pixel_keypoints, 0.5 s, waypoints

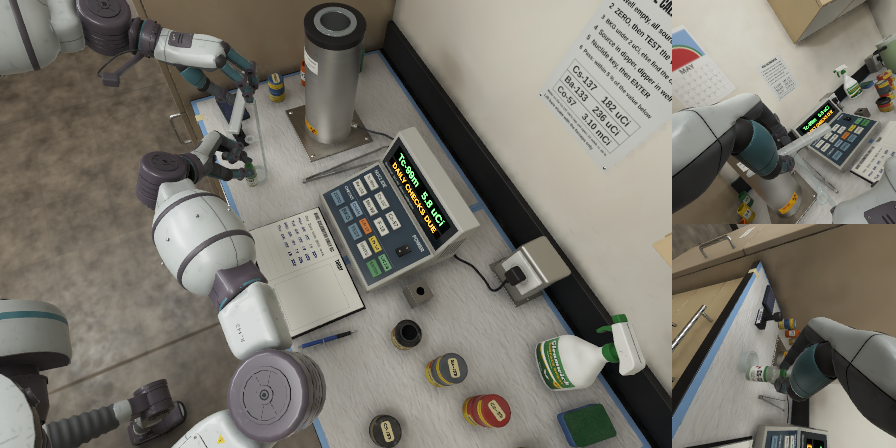R -218 -142 953, 65 18 74, -16 -92 36, 4, tips 22 41 153, 24 75 155, 9 56 79. L -196 -263 800, 47 39 79, -88 16 44, 20, tips 22 -36 153, 30 -76 155, 6 -77 154. Camera 921, 6 -44 -90

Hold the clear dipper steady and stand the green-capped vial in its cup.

R372369522414398522414389519t501515496i502486495m500500500 L361243502399310498409304506t500494499i500505498m500501500
